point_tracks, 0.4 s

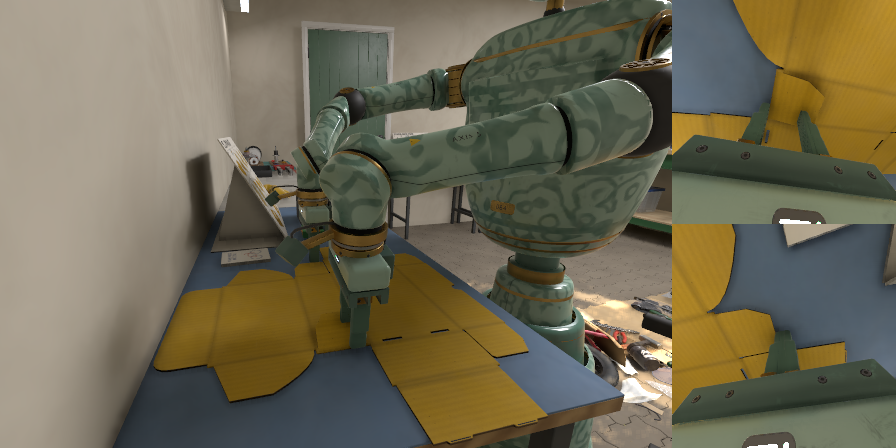R -48 73 731, 0 96 28, -24 -27 93, 0. L 22 138 449, -3 92 40, -23 -39 89, 40. Base. Camera 278, -1 -96 -27
0: (312.0, 202.9, 0.698)
1: (314.1, 257.5, 0.722)
2: (312.5, 254.3, 0.741)
10: (356.0, 245.8, 0.402)
11: (345.8, 310.5, 0.476)
12: (357.9, 340.0, 0.423)
base: (0.000, 0.000, 0.000)

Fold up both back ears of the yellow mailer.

0: (312.3, 203.7, 0.695)
1: (314.5, 258.7, 0.718)
2: (312.8, 255.4, 0.737)
10: (354.9, 254.3, 0.407)
11: (345.1, 317.0, 0.481)
12: (357.0, 347.0, 0.427)
